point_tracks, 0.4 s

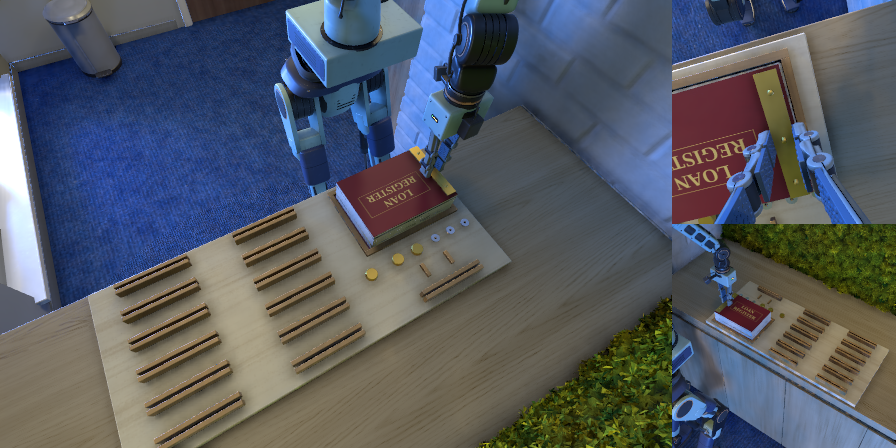R 207 -126 748, -2 49 87, 87 -41 26, 21. Base. Camera 687, 3 -49 -87
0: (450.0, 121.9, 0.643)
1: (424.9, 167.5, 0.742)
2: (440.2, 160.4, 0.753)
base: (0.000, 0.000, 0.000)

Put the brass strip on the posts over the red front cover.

0: (449.8, 122.3, 0.644)
1: (421.8, 169.1, 0.741)
2: (442.8, 159.4, 0.756)
